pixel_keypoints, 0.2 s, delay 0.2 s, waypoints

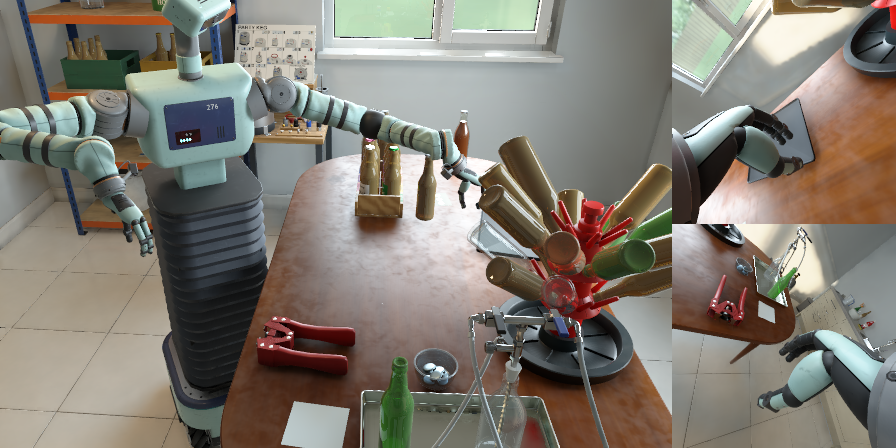R -425 43 1194, 0 87 49, 71 34 -61, 60, tips 12 3 104, 20 76 105, 5 76 106. L 379 -54 1562, 1 87 48, -100 4 -5, 28, tips 13 -20 105, 20 -59 105, 5 -61 105. Base. Camera 899, 0 -87 -49

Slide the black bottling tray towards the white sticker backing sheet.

R292453500294519498310537502t500500500i499500500m500500499 L627394485612454485632453485t500506500i500495500m500495500 B501500500
